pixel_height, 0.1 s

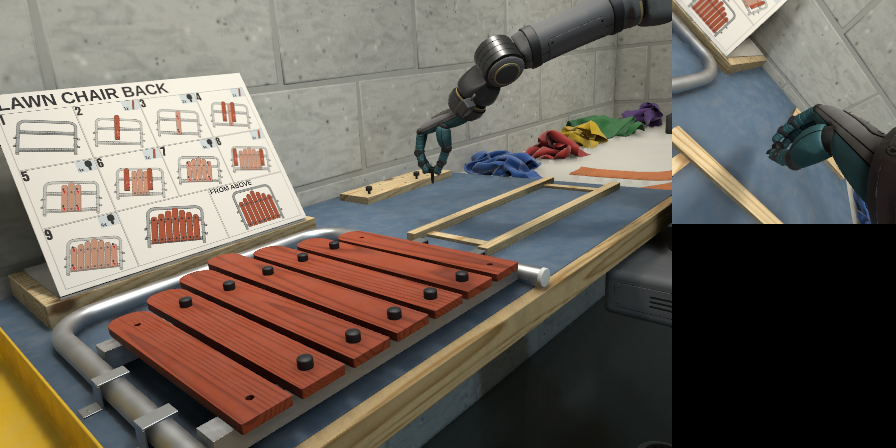R 159 187 973, -8 99 8, -72 -11 69, 8, tips 13 30 104, 20 50 105, 5 51 105. Base. Camera 289, -3 27 96, 100 10 0

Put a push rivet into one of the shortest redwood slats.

R439174103500495500492t501509497i498496498m500495498 B500500500
